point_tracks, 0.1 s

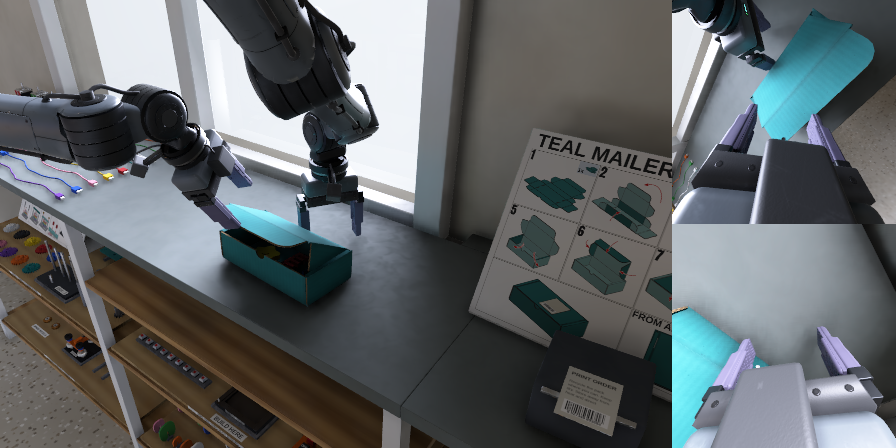R -9 15 1014, 3 85 52, 96 -17 23, 90. L -164 -37 869, 39 54 75, -14 84 -53, 73. Base. Camera 565, -2 -86 -52
0: (328.1, 174.1, 0.951)
1: (302.1, 235.8, 1.001)
2: (357.6, 225.8, 1.027)
10: (191.7, 153.7, 0.779)
11: (227.9, 224.0, 0.845)
12: (241.5, 177.7, 0.894)
base: (0.000, 0.000, 0.000)

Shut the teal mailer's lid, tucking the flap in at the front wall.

0: (325.6, 176.2, 0.949)
1: (298.6, 238.4, 0.997)
2: (355.8, 227.9, 1.024)
10: (206.0, 155.5, 0.800)
11: (236.0, 226.0, 0.863)
12: (249.5, 183.2, 0.915)
